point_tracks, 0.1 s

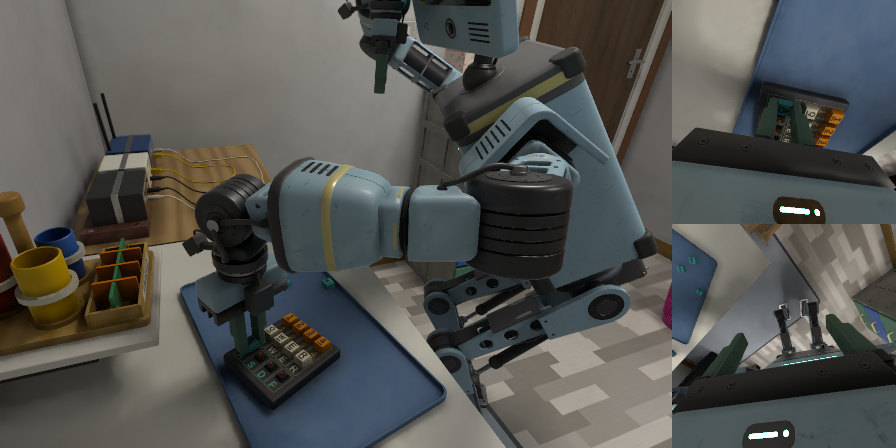R 96 -302 850, -2 88 48, 14 -47 87, 110. L -124 166 575, -2 88 47, 70 -33 64, 18. Base. Camera 467, 2 -88 -48
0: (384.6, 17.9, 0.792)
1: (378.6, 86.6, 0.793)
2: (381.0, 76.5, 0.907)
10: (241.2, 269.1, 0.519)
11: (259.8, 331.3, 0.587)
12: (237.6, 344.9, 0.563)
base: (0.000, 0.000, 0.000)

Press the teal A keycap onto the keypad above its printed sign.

10: (241.5, 273.5, 0.522)
11: (257.5, 336.4, 0.588)
12: (240.6, 346.9, 0.569)
